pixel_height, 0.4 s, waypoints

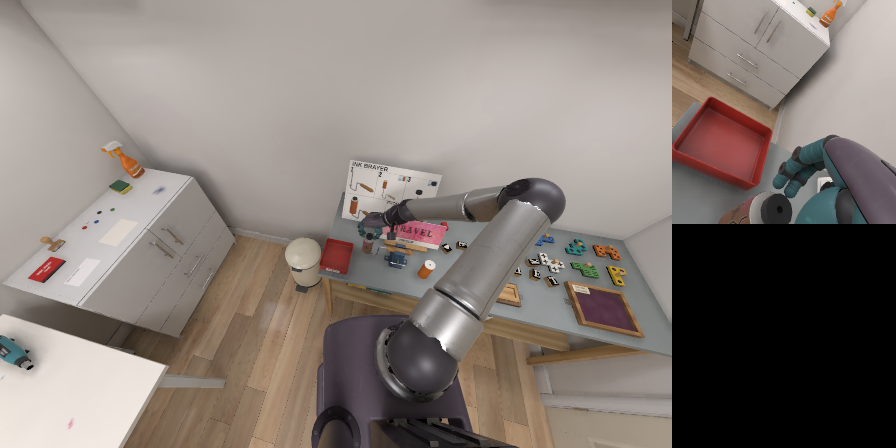R 139 802 517, 0 100 0, -91 0 41, 33, tips 15 23 124, 24 71 125, 7 71 125, -10 40 65, -21 38 58. Camera 962, 0 81 58, 100 0 0

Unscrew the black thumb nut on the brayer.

R369235161501612500499t500501500i500500500m500500500r500500501l500500501
